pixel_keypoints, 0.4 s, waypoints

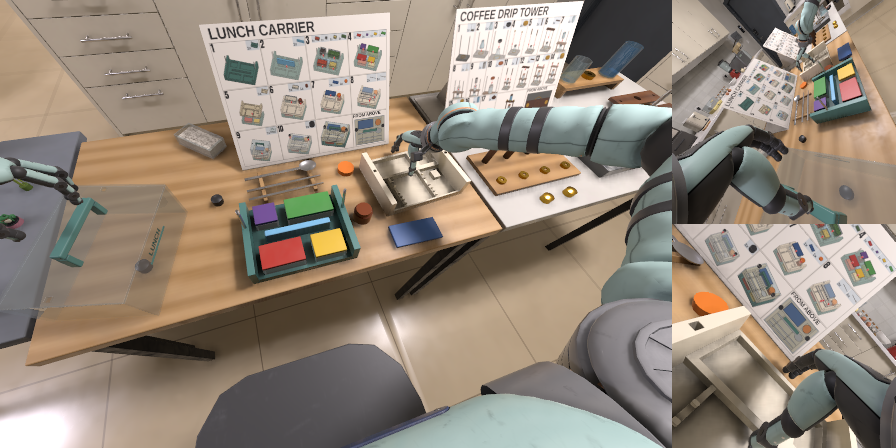R 181 -172 677, -6 51 86, -36 -82 45, 79, tips 13 -5 104, 18 85 105, 4 87 105. L -382 -13 327, -6 50 86, -53 72 -46, 57, tips 13 -5 104, 18 -74 105, 4 -74 105. Base. Camera 510, 6 -51 -86

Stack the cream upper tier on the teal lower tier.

R579354516572426518557392510t500503501i500494500m500492500 L111377500175518496241453503t500500500i500500500m500499500 B500500500
